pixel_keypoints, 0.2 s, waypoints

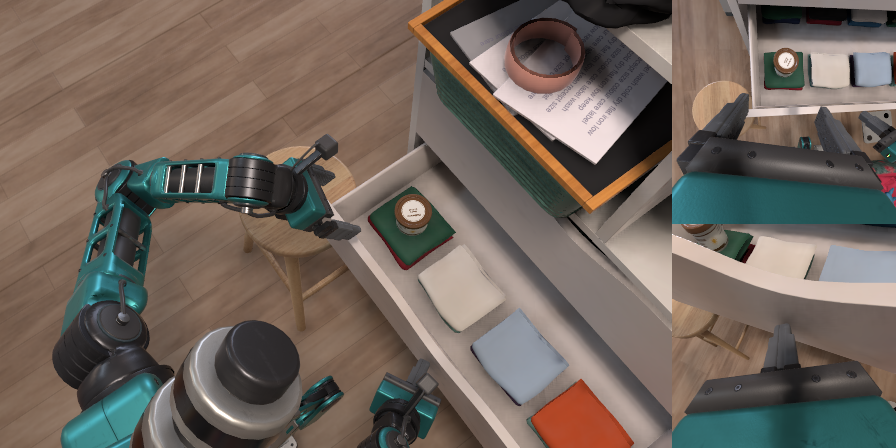R 146 250 1003, 38 -36 85, 89 40 -23, 0. L 2 -31 938, 55 12 83, 39 84 -38, 94. Camera 1721, -6 -39 -92

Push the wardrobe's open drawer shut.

R574769504587700504601710503 L455451500
